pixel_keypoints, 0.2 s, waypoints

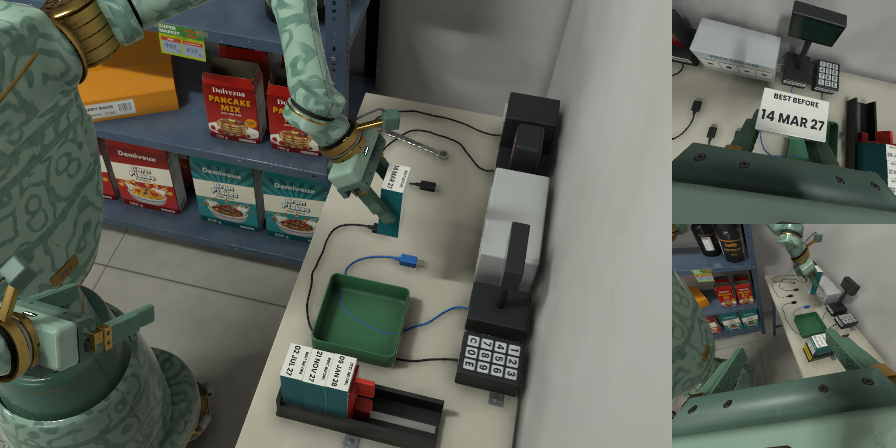R -271 95 904, 48 -22 85, 88 16 -45, 110. L 88 -36 1220, 58 64 50, -29 74 -61, 55. Base. Camera 1124, 0 -63 -77

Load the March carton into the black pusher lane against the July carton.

R186671500 L486417478525520480537470478 B500500500
